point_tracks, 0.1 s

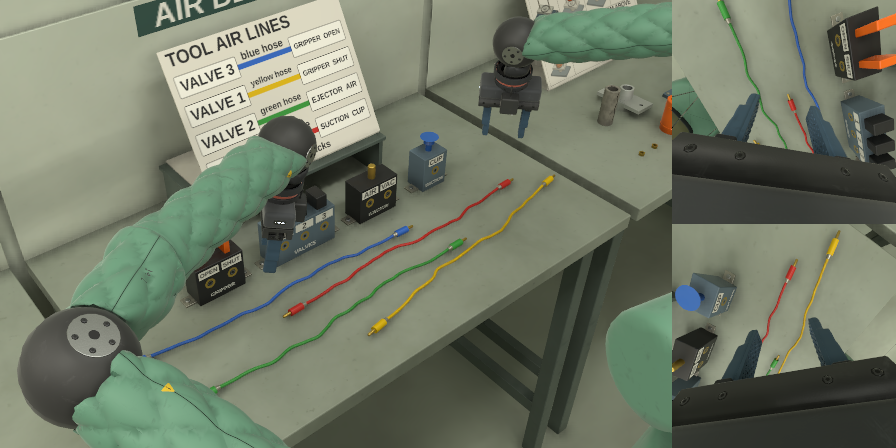R 329 -187 1558, 4 65 76, 99 10 -13, 58. L -109 45 1296, -18 77 61, -11 -63 77, 58. Base. Camera 1038, -1 -77 -63
0: (510.4, 80.3, 1.467)
1: (482.4, 126.5, 1.563)
2: (522.6, 129.8, 1.553)
10: (277.9, 192.1, 1.223)
11: (267.2, 235.5, 1.326)
12: (269.3, 266.6, 1.266)
base: (0.000, 0.000, 0.000)

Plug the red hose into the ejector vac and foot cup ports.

0: (509.2, 87.3, 1.493)
1: (486.1, 129.8, 1.595)
2: (521.5, 136.0, 1.576)
10: (287.8, 196.3, 1.248)
11: (271.2, 241.9, 1.343)
12: (280.0, 268.9, 1.290)
